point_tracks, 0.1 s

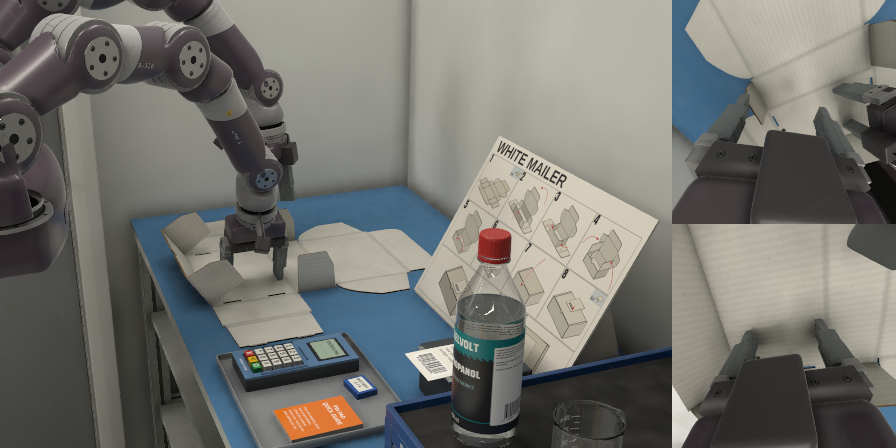R -147 90 1678, -9 81 58, 93 -14 35, 84. L -106 -37 1771, 13 93 34, -24 36 -90, 94. Base. Camera 1494, -1 -93 -37
0: (254.6, 218.6, 1.608)
1: (223.1, 279.0, 1.659)
2: (279.5, 269.3, 1.696)
10: (268.4, 140.8, 1.730)
11: (268.7, 213.8, 1.720)
12: (287.0, 192.6, 1.822)
base: (0.000, 0.000, 0.000)

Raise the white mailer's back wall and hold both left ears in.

0: (254.3, 226.0, 1.613)
1: (222.4, 285.8, 1.664)
2: (278.7, 276.3, 1.701)
10: (268.0, 137.0, 1.747)
11: (255.9, 208.4, 1.751)
12: (295.2, 188.0, 1.832)
base: (0.000, 0.000, -0.001)
